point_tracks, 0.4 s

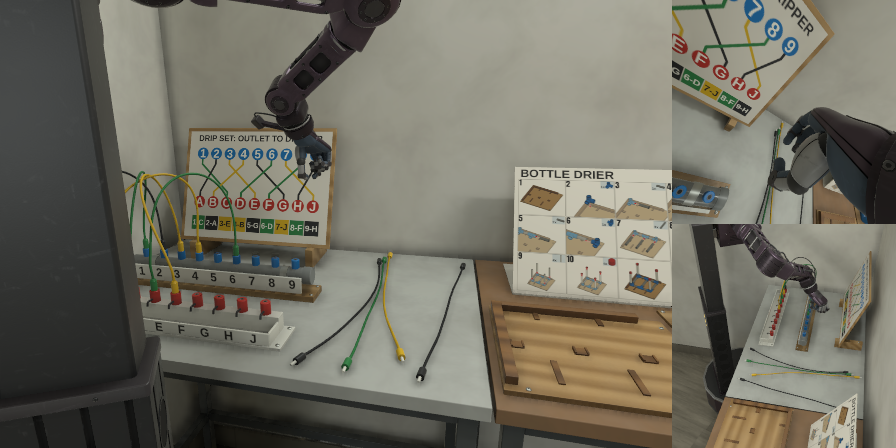R -56 -97 975, 4 98 18, 51 -18 84, 12, tips 14 22 90, 14 56 92, 6 37 63, -8 34 55, -18 33 50. Base. Camera 420, -1 -96 -27
0: (307.1, 124.7, 0.953)
1: (306.0, 180.2, 0.961)
2: (314.0, 178.8, 0.988)
3: (0.014, 0.022, 0.090)
4: (0.014, 0.056, 0.092)
5: (0.006, 0.037, 0.063)
6: (-0.008, 0.034, 0.055)
7: (-0.018, 0.033, 0.050)
base: (0.000, 0.000, 0.000)

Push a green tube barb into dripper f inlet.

0: (307.0, 124.3, 0.953)
1: (306.0, 179.8, 0.962)
2: (313.9, 178.5, 0.989)
5: (0.006, 0.037, 0.062)
7: (-0.018, 0.033, 0.049)
base: (-0.001, 0.000, -0.011)
